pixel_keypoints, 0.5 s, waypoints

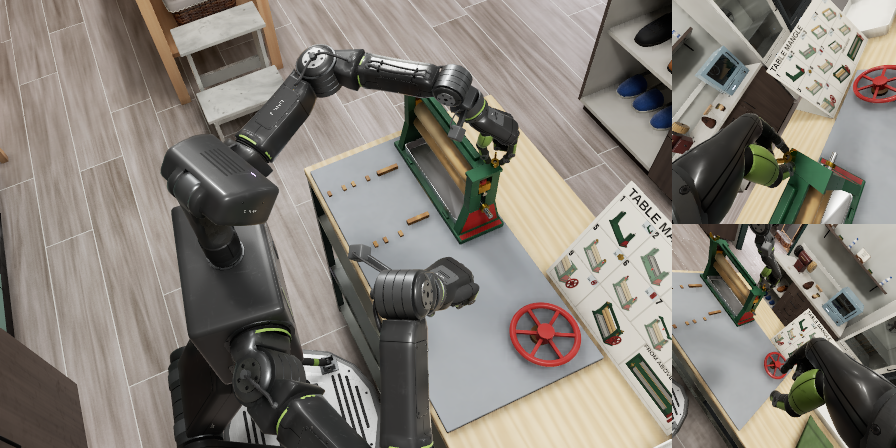R 172 127 1005, 11 56 82, 70 -63 34, 18, tips 15 24 124, 15 69 125, 7 44 74, -10 40 66, -22 39 59. L 348 -140 1326, 10 56 82, -98 -10 19, 5, tips 15 -32 124, 15 -62 125, 6 -44 68, -10 -41 59, -21 -40 54. Base. Camera 1310, -11 -56 -82

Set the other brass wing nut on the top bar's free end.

R605559500t500500500i500500500m500500500r500500500l500500500 L664348502649403503665406501t500508500i500492500m500500501r500500501l501500500 B500500500
